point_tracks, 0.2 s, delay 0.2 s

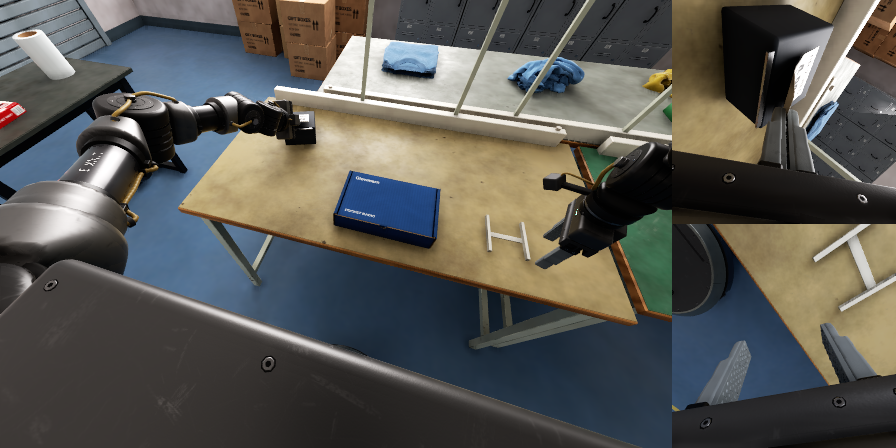R 442 51 507, 0 56 83, 59 -66 45, 70. L -140 -360 856, 25 -34 90, -5 -94 -34, 0. Base. Head 17 56. Camera 622, 0 -56 -83
0: (599.1, 213.3, 0.407)
1: (542.8, 263.6, 0.486)
2: (551.4, 232.8, 0.527)
10: (279.8, 119.3, 0.748)
11: (295.1, 117.6, 0.853)
12: (295.6, 123.7, 0.860)
base: (0.000, 0.000, 0.000)
head: (0.291, 0.978)

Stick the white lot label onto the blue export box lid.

0: (599.2, 213.5, 0.407)
1: (542.9, 263.8, 0.486)
2: (551.5, 233.0, 0.527)
10: (277.9, 107.8, 0.725)
11: (293.8, 107.6, 0.831)
12: (294.4, 114.0, 0.837)
